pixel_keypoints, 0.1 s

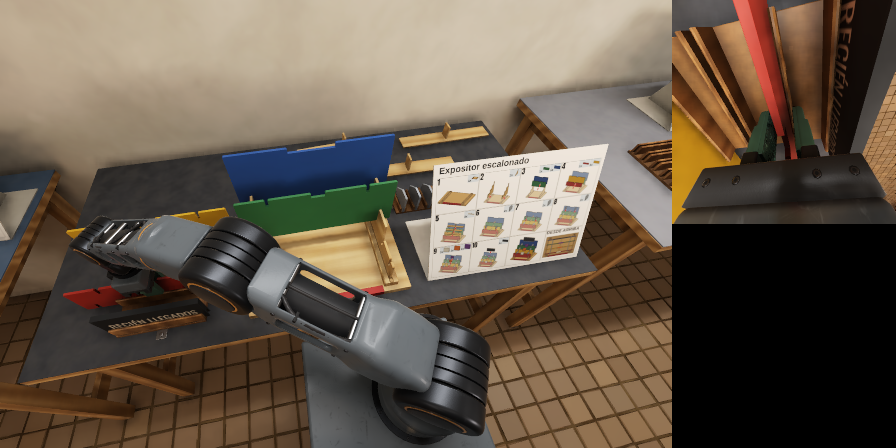R -423 141 701, 1 58 81, 19 80 -57, 23. Base. Camera 720, 0 -58 -81

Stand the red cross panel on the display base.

R289551500319582491318596509 B500500500
